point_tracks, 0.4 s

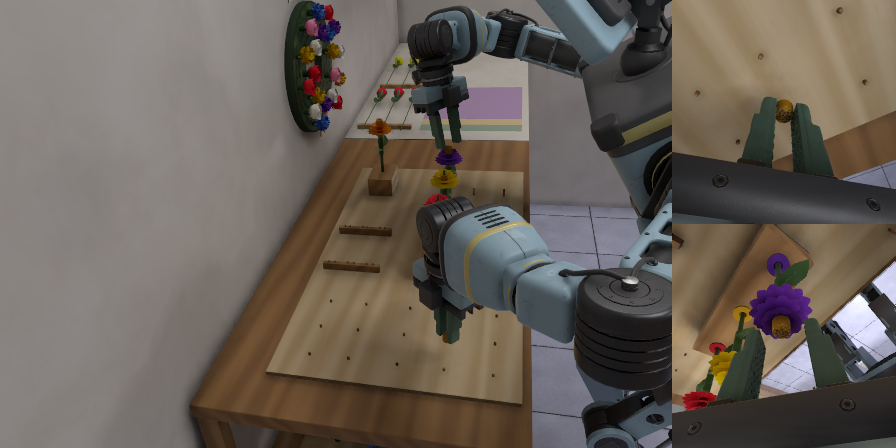R 236 -176 1252, 24 91 34, 82 -37 44, 34. L 182 175 973, 10 84 53, 54 40 -74, 15. Base. Camera 1545, -10 -84 -53
0: (437.2, 82.4, 1.212)
1: (437.8, 143.2, 1.240)
2: (456.8, 135.1, 1.264)
10: (446.4, 271.6, 0.909)
11: (454.0, 335.9, 0.960)
12: (439.5, 324.6, 0.986)
base: (0.000, 0.000, 0.000)

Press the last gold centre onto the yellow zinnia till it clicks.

0: (440.1, 75.1, 1.251)
1: (439.0, 133.9, 1.285)
2: (458.3, 126.3, 1.306)
10: (439.8, 198.9, 0.926)
11: (444.2, 264.5, 0.981)
12: (438.0, 258.4, 0.997)
